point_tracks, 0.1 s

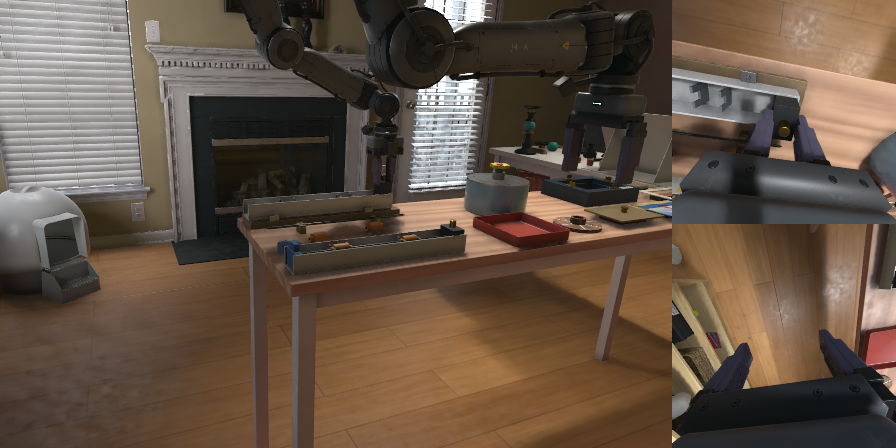R 431 -90 813, -3 95 30, -40 -29 87, 94. L 136 -129 1413, -3 95 30, 92 -10 38, 31. Base. Camera 399, 3 -95 -30
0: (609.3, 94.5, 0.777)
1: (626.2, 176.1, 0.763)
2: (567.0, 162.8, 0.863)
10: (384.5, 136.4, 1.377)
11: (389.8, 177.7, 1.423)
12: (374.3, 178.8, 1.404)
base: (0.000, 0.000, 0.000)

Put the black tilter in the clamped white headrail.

0: (609.4, 94.5, 0.777)
1: (626.2, 176.2, 0.763)
2: (567.0, 162.8, 0.863)
10: (383.6, 144.3, 1.382)
11: (384.4, 185.5, 1.423)
12: (378.3, 186.0, 1.415)
